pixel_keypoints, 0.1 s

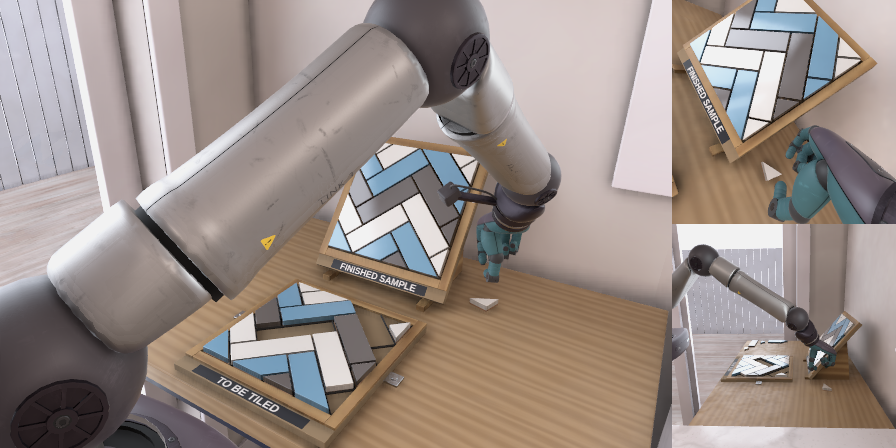R 254 83 872, -1 92 39, 9 -39 92, 21, tips 16 22 106, 17 71 107, 6 44 74, -10 40 66, -21 39 59. Base. Camera 501, 0 -92 -40

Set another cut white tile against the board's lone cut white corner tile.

R658503532651607529647587533t500500500i500500500m500500500r500500499l500500500 B500500500
